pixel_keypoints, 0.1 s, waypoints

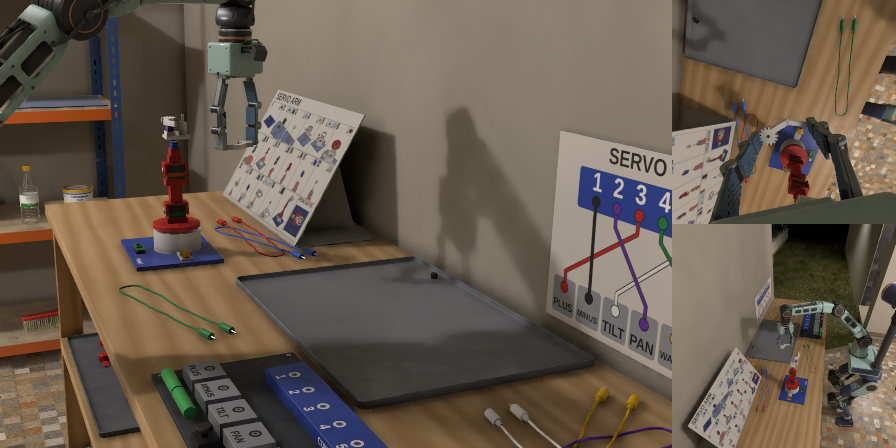R -194 -169 1682, -2 97 25, -59 19 -79, 78. Base. Camera 540, 1 -97 -25

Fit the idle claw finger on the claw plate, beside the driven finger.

R376243511381332513372340509 B500500500
